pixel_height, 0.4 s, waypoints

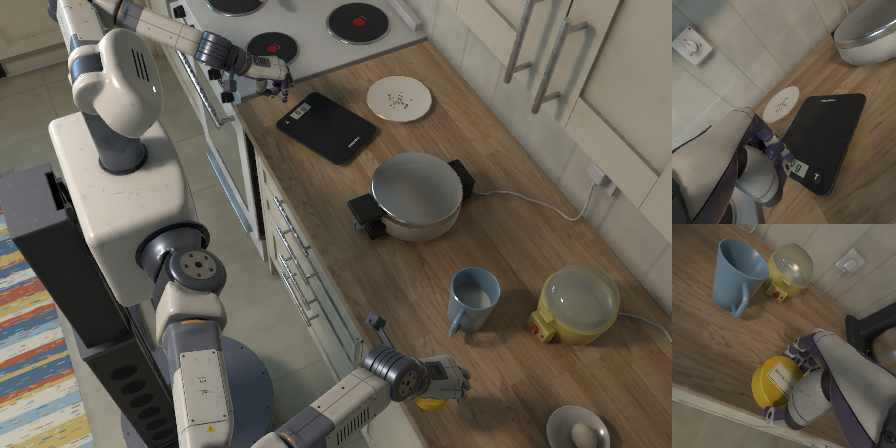R 192 1172 454, 1 100 0, 93 -1 36, 64, tips 15 8 125, 21 87 125, 3 87 125, -12 81 122, -27 83 109. L -114 1183 1207, 25 97 5, -95 26 -19, 0, tips 21 -44 80, 17 -48 125, 6 -43 74, -10 -40 66, -22 -38 60. Base. Camera 1291, 1 82 57, 100 -1 0

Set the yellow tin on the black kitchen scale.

R415351168500500500485t501517499i500490500m500492499r500500500 L282097108t500500500i500500500m500500500r500500501l500500500
